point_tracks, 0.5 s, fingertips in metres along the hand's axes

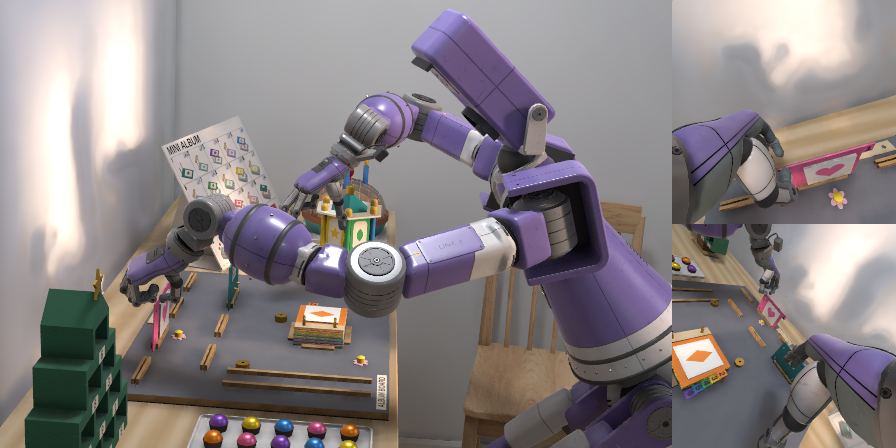R -42 5 2047, -6 96 29, -93 6 -37, 96, tips 15 -12 123, 24 106 124, 6 107 125, -10 40 66. L -317 140 1797, -4 82 57, 100 -1 8, 10, tips 17 -29 107, 17 -65 108, 6 -44 74, -10 -40 66. Base. Camera 763, 6 -96 -28
0: (317.2, 166.4, 2.012)
1: (341.1, 223.6, 2.069)
2: (286.3, 227.1, 2.025)
3 thumb: (0.015, -0.012, 0.123)
4 index: (0.024, 0.106, 0.124)
5 middle: (0.006, 0.107, 0.125)
6 ring: (-0.010, 0.040, 0.066)
10: (147.9, 247.7, 1.729)
11: (161.0, 303.5, 1.798)
12: (143.7, 303.8, 1.796)
13 thumb: (0.017, -0.029, 0.107)
14 index: (0.017, -0.065, 0.108)
15 middle: (0.006, -0.044, 0.074)
16 ring: (-0.010, -0.040, 0.066)
base: (0.000, 0.000, 0.000)

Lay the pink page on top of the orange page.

0: (317.2, 166.3, 2.013)
1: (341.1, 223.5, 2.069)
2: (286.4, 227.0, 2.026)
4 index: (0.024, 0.106, 0.125)
6 ring: (-0.010, 0.041, 0.066)
10: (147.9, 256.7, 1.733)
11: (159.6, 312.0, 1.802)
12: (145.1, 312.3, 1.800)
13 thumb: (0.017, -0.030, 0.105)
14 index: (0.018, -0.060, 0.107)
15 middle: (0.006, -0.044, 0.073)
